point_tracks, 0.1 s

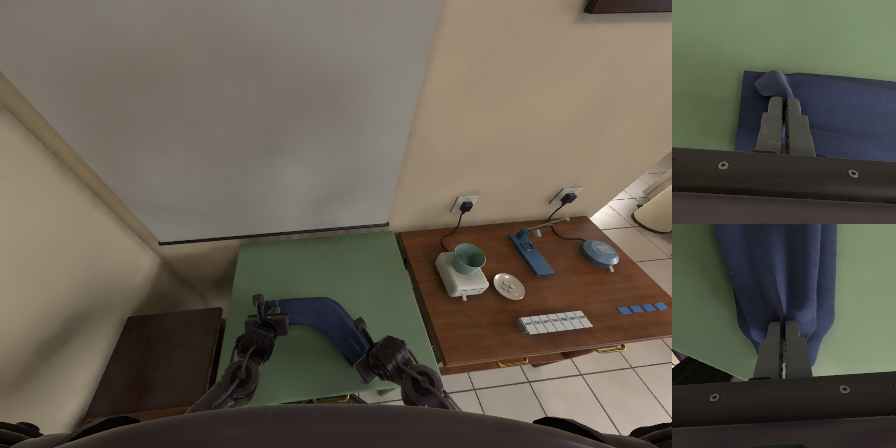R 85 381 678, -13 51 85, 79 -47 39, 3. L -189 273 756, -4 -2 100, 100 -5 4, 3. Base. Head 0 50. Camera 1562, 0 -65 -76
0: (377.2, 358.2, 0.576)
1: (362.3, 362.3, 0.673)
2: (368.4, 356.6, 0.683)
10: (264.7, 327.9, 0.636)
11: (278.0, 310.2, 0.756)
12: (270.5, 310.7, 0.755)
base: (0.000, 0.000, 0.000)
head: (0.002, 0.869)

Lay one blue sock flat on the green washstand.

0: (377.6, 358.2, 0.576)
1: (357.1, 367.4, 0.666)
2: (373.8, 351.9, 0.691)
10: (264.6, 327.8, 0.636)
11: (284.0, 309.7, 0.757)
12: (264.3, 311.1, 0.754)
